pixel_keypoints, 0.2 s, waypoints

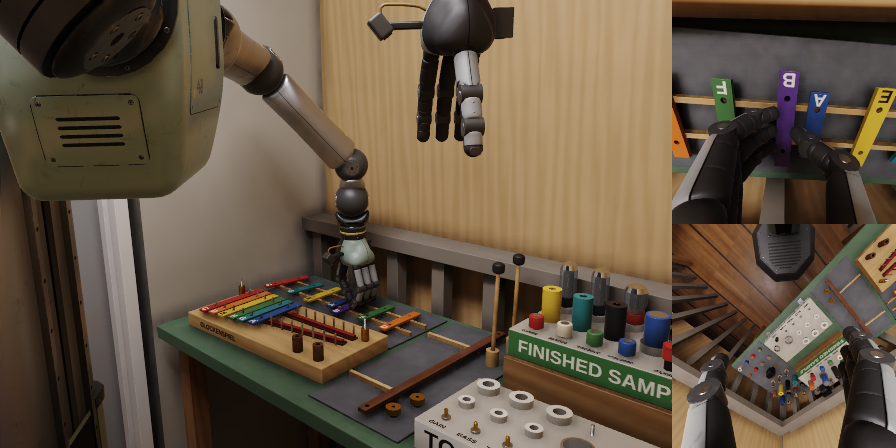R 133 -100 674, 2 97 23, -4 -23 97, 126, tips 0 -75 145, 23 74 147, 0 74 147, -23 74 147. L 43 172 1415, 3 97 23, -69 -15 71, 14, tips 0 16 145, 23 -14 146, 0 -15 147, -23 -15 147. Base. Camera 531, -3 -97 -24

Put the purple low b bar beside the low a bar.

R621195500635374500604356500 L516534500513606498522610502t500496500i500503500m500505500r500503500 B500500500
